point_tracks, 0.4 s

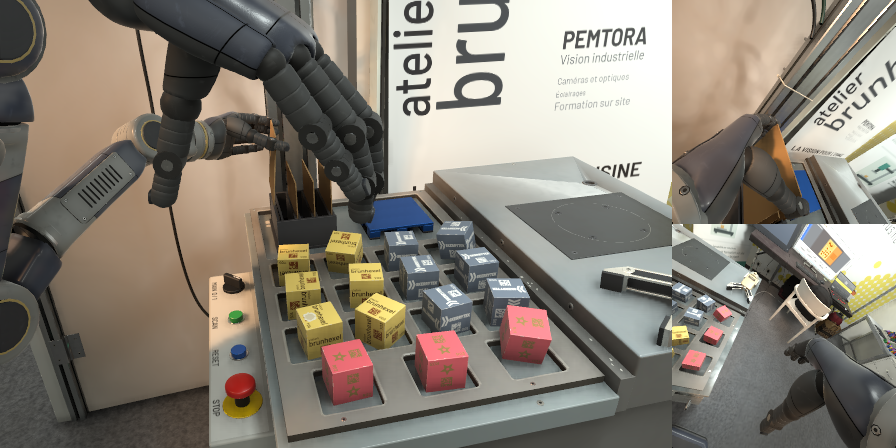R -45 -22 309, 2 90 44, 100 0 -5, 96, tips 15 -12 123, 21 106 124, 4 106 125, -13 107 122, -28 104 102. L -97 -150 888, 95 13 29, 21 43 -88, 96, tips 16 16 120, 21 -115 119, 4 -113 121, -13 -112 119, -28 -108 100. Base. Camera 1157, -2 -90 -44
0: (238.8, -38.8, 0.256)
1: (163.9, 187.2, 0.312)
2: (357.1, 186.4, 0.306)
3: (0.015, -0.012, 0.123)
4: (0.021, 0.106, 0.124)
5: (0.004, 0.106, 0.125)
6: (-0.013, 0.107, 0.122)
7: (-0.028, 0.104, 0.102)
10: (207.0, 121.7, 0.853)
11: (282.7, 145.0, 0.837)
12: (274.7, 126.2, 0.939)
13: (0.016, 0.016, 0.120)
14: (0.021, -0.115, 0.119)
15: (0.004, -0.113, 0.121)
16: (-0.013, -0.112, 0.119)
17: (-0.028, -0.108, 0.100)
base: (0.000, 0.000, 0.000)

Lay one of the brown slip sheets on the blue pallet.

0: (239.0, -38.6, 0.256)
1: (164.3, 187.2, 0.312)
2: (357.4, 186.3, 0.307)
10: (218.8, 81.8, 0.854)
11: (281.2, 122.3, 0.820)
12: (290.0, 105.0, 0.924)
13: (0.014, 0.013, 0.121)
14: (0.021, -0.107, 0.122)
16: (-0.013, -0.109, 0.120)
17: (-0.028, -0.109, 0.099)
